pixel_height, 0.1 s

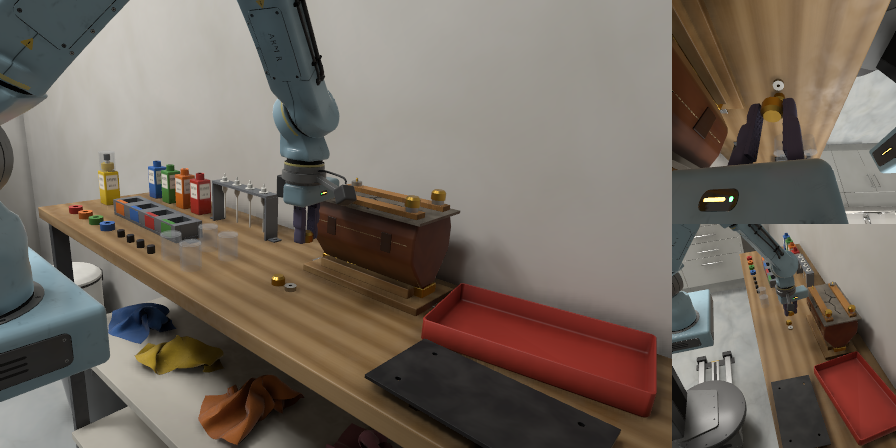R -43 237 732, 0 100 0, -53 -1 -85, 23. Base. Camera 350, 1 28 96, 100 -5 0

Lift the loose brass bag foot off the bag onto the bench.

R300263062500512500477 B500500500
